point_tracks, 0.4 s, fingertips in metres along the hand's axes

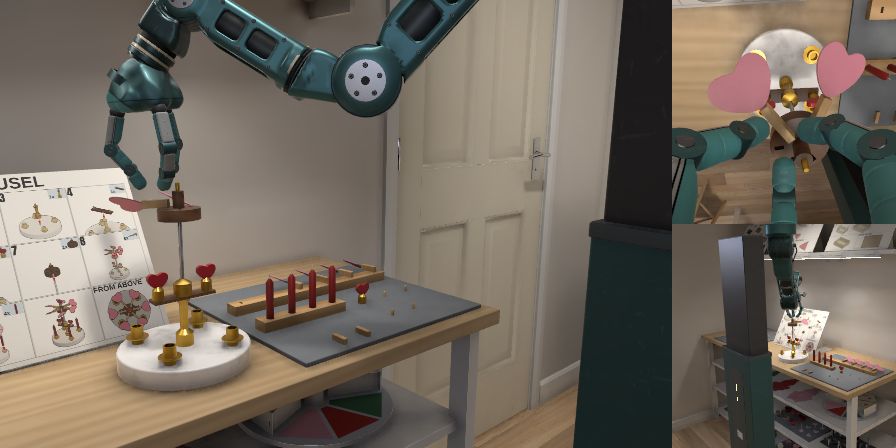R -253 -65 827, 6 98 21, 98 -10 15, 27, tips 0 -21 153, 18 10 152, -21 12 154. Base. Camera 1162, 0 -98 -18
0: (143.7, 89.1, 0.802)
1: (137.3, 177.9, 0.823)
2: (172.1, 175.1, 0.830)
3 thumb: (0.000, -0.021, 0.153)
4 index: (0.018, 0.010, 0.152)
5 middle: (-0.021, 0.012, 0.154)
base: (0.000, 0.000, 0.000)

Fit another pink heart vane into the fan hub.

0: (183.1, 93.2, 0.887)
1: (184.3, 174.3, 0.906)
2: (212.6, 169.8, 0.904)
5 middle: (-0.018, 0.011, 0.152)
